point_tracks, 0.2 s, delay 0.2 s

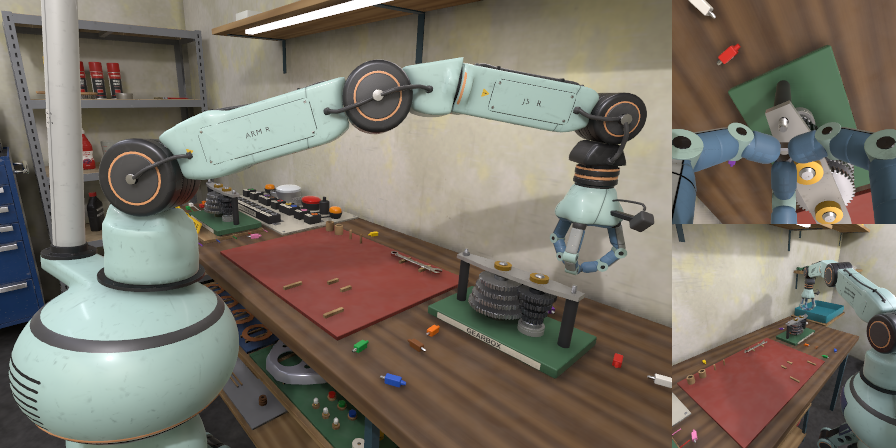R 407 80 684, 0 95 30, -96 -8 26, 8, tips 0 -12 131, 10 6 131, -10 6 131. Base. Camera 1246, 1 -95 -30
0: (589.6, 201.5, 0.648)
1: (585.4, 271.3, 0.680)
2: (567.0, 269.4, 0.688)
3: (0.000, -0.012, 0.131)
4: (0.010, 0.006, 0.131)
5: (-0.010, 0.006, 0.131)
base: (0.000, 0.000, 0.000)

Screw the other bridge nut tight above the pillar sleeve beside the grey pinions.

0: (588.3, 210.4, 0.653)
1: (581.8, 279.0, 0.686)
2: (568.6, 277.6, 0.692)
3: (0.000, -0.004, 0.126)
4: (0.000, 0.000, 0.124)
5: (0.000, 0.000, 0.124)
